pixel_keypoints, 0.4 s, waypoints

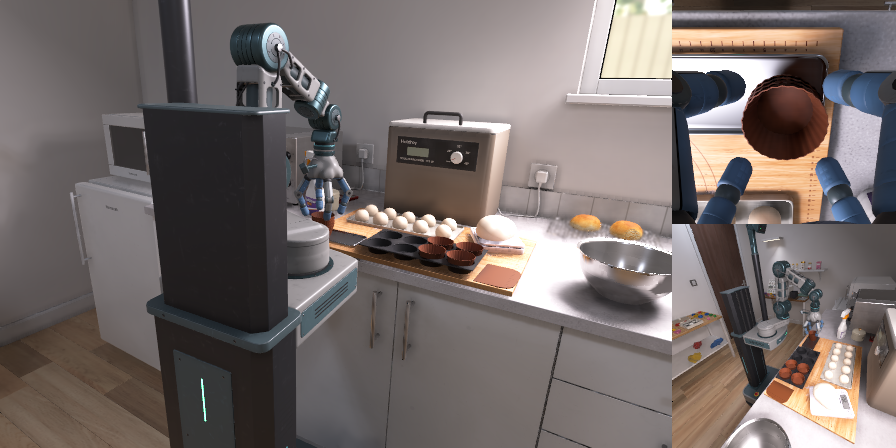R -37 -42 1219, -3 95 31, -23 -30 92, 82, tips 0 -50 157, 50 0 157, 0 51 157, -51 0 157. Base. Camera 1281, 2 -95 -31

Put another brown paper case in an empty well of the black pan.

R487420501489488507483475496t500508500i493500500m500492500r507500500
